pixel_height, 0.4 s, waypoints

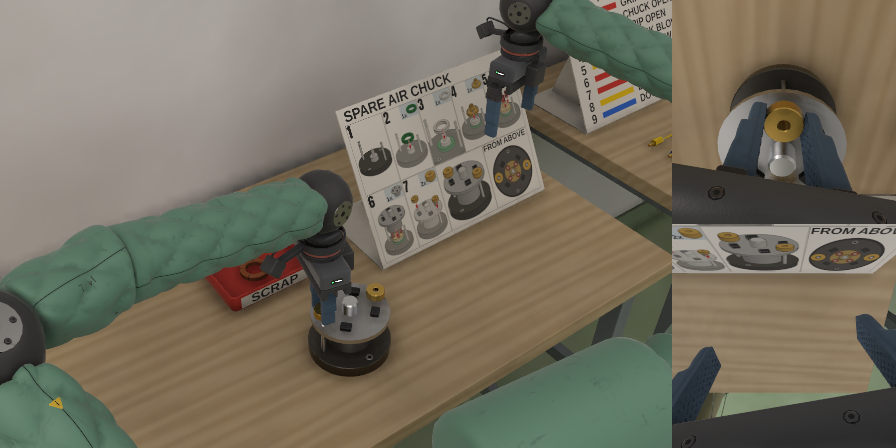R 304 741 1201, 0 100 0, 67 0 75, 110. L -24 871 855, 0 100 0, -39 0 92, 29. Camera 986, 0 64 77, 100 1 0

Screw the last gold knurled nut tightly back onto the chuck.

R509115245500500500500 L322311106500500500490
